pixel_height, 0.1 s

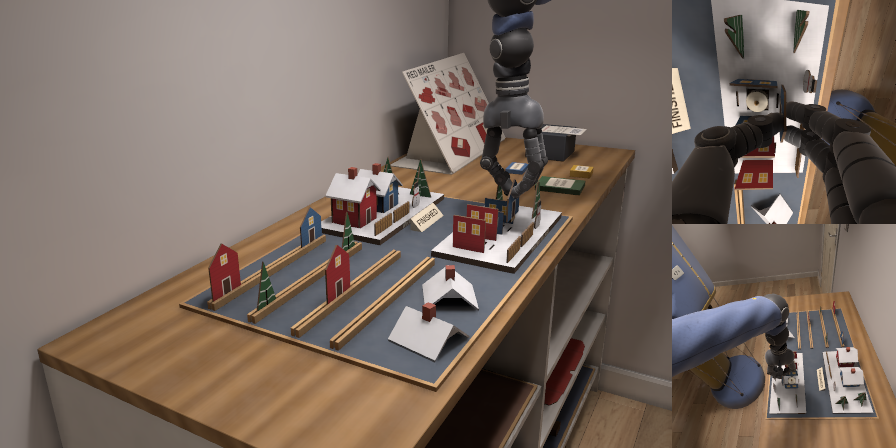R 333 399 1188, 7 100 -5, 84 -8 -53, 0, tips 0 -10 176, 15 9 177, -15 9 178. Base. Camera 513, -1 37 93, 100 4 0

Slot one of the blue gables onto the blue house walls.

R512190102500500500500t500523487i500482491m500480490 B500500500
